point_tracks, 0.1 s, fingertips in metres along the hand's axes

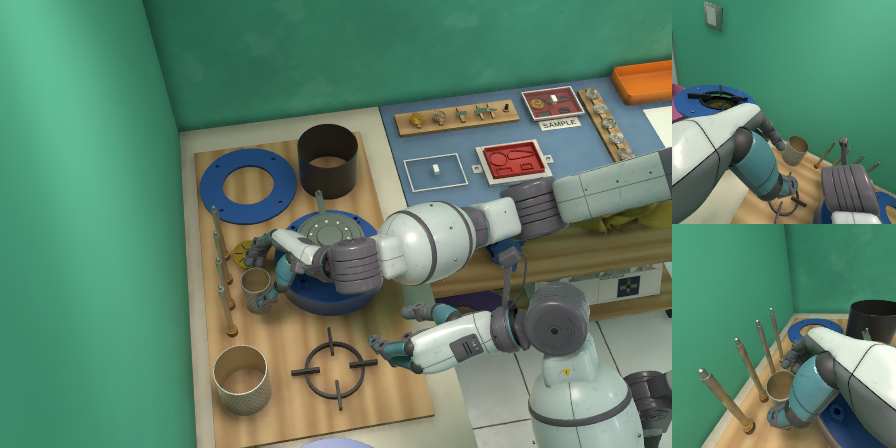R -148 107 1352, -61 59 52, -27 -78 57, 72, tips 22 12 153, 30 104 154, 6 106 155. L 91 161 1084, -52 -6 85, 72 -56 40, 31, tips 21 -23 153, 22 -94 155, 9 -55 93. Base. Camera 2049, -1 -59 -81
0: (294.2, 242.3, 1.289)
1: (263.0, 298.4, 1.326)
2: (253.2, 259.0, 1.378)
3 thumb: (0.022, 0.012, 0.153)
4 index: (0.030, 0.104, 0.154)
5 middle: (0.006, 0.106, 0.155)
10: (444.5, 343.1, 0.982)
11: (405.0, 316.7, 1.094)
12: (382.1, 337.2, 1.073)
13 thumb: (0.021, -0.023, 0.153)
14 index: (0.022, -0.094, 0.155)
15 middle: (0.009, -0.055, 0.093)
base: (0.000, 0.000, 0.000)

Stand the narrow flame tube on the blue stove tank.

0: (293.4, 244.6, 1.293)
1: (262.3, 300.7, 1.329)
2: (252.4, 260.8, 1.383)
3 thumb: (0.021, 0.011, 0.153)
4 index: (0.030, 0.105, 0.154)
5 middle: (0.006, 0.105, 0.155)
10: (444.6, 343.0, 0.981)
11: (405.2, 316.6, 1.094)
12: (382.2, 337.1, 1.073)
13 thumb: (0.021, -0.022, 0.153)
